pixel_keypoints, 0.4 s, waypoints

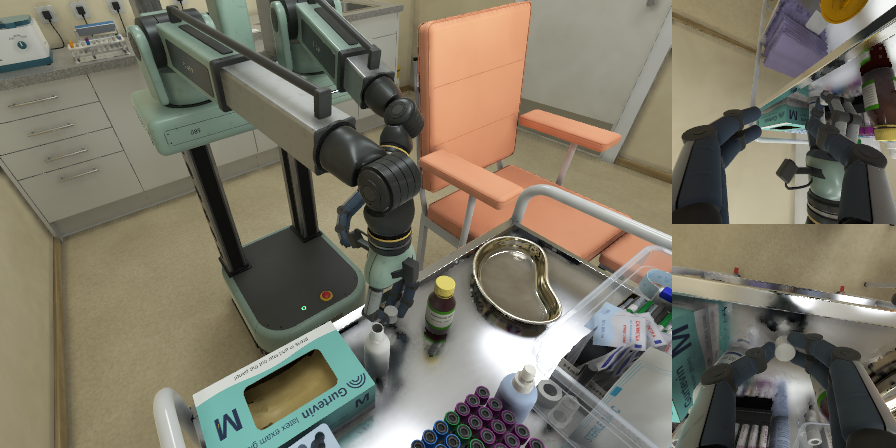R 89 144 579, 10 80 60, 71 -48 52, 11, tips 0 -16 144, 12 12 146, -12 12 146. L 50 33 623, -32 94 -14, 89 24 -39, 50, tips 0 35 145, 12 -33 146, -12 -33 146. Camera 1312, -6 -77 -63

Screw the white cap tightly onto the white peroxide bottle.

R548481343548586373551570373t500525487i500481491m500480491 L555446442556554437513535443t500501500i500500500m500500500
